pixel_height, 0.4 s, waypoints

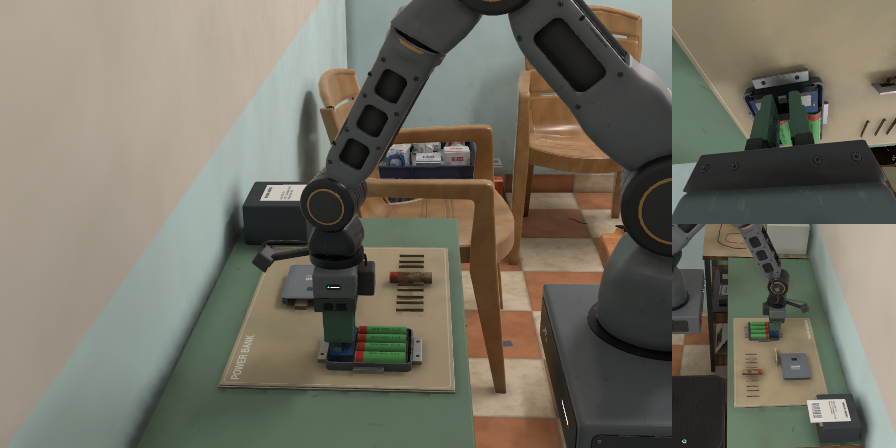R -17 579 993, 0 100 0, 10 0 100, 15. Base. Camera 620, -1 40 92, 100 4 0

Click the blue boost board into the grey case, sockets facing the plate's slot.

R339329039500500500493 B500500500
